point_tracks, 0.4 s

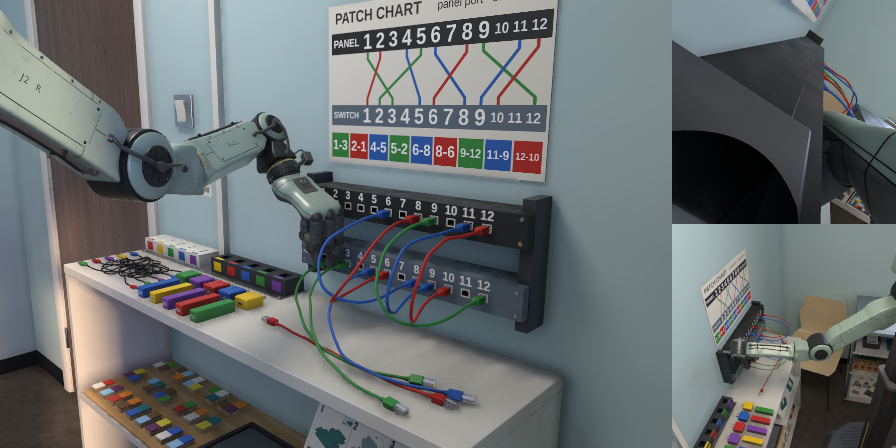R -24 64 1090, 7 97 25, 70 13 -70, 1, tips 20 41 148, 22 70 150, 8 53 78, -14 51 69. Base. Camera 411, 0 -98 -20
0: (317.3, 194.9, 1.061)
1: (318.5, 256.2, 1.098)
2: (326.3, 258.1, 1.083)
3: (0.020, 0.041, 0.148)
4: (0.022, 0.070, 0.150)
5: (0.008, 0.053, 0.078)
6: (-0.014, 0.051, 0.069)
base: (0.000, 0.000, 0.000)

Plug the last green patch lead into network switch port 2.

0: (319.5, 194.3, 1.065)
1: (320.9, 255.4, 1.102)
2: (328.2, 257.2, 1.087)
3: (0.022, 0.047, 0.147)
4: (0.023, 0.065, 0.148)
